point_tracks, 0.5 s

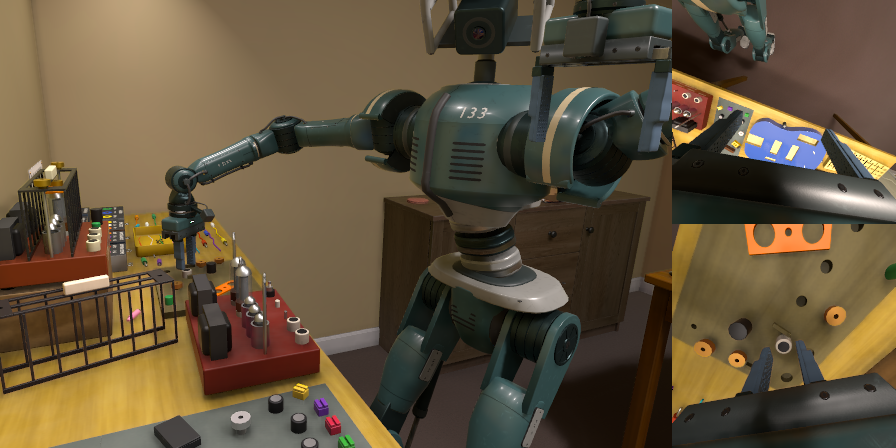R -376 95 1188, -2 97 25, -31 23 -92, 33. L 272 -96 511, -3 97 25, 56 22 -80, 110. Base. Camera 437, 2 -97 -25
0: (182.2, 214.4, 1.158)
1: (191.2, 257.9, 1.213)
2: (178.4, 264.4, 1.163)
10: (606.3, 14.0, 0.481)
11: (653.7, 138.9, 0.459)
12: (533.7, 130.2, 0.563)
base: (0.000, 0.000, 0.000)

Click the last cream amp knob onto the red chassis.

0: (182.8, 223.4, 1.163)
1: (191.7, 266.3, 1.218)
2: (179.0, 273.1, 1.169)
